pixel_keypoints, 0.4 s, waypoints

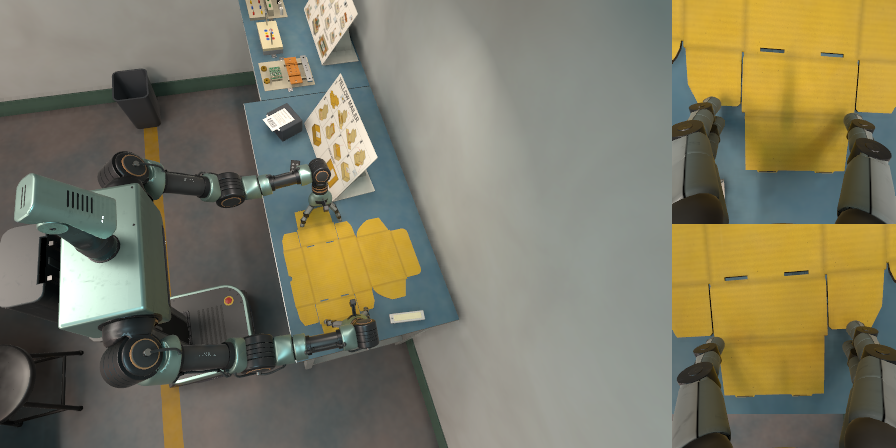R 40 331 1321, -21 4 98, 96 -18 21, 126, tips 0 -75 146, 12 74 147, -12 74 147. L -60 -15 1469, 0 74 68, -96 19 -21, 126, tips 0 75 145, 12 -74 147, -12 -74 147. Base. Camera 2167, 8 -41 -91

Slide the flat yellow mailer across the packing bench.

R516647519489643517526629517 L481463514 B500500500
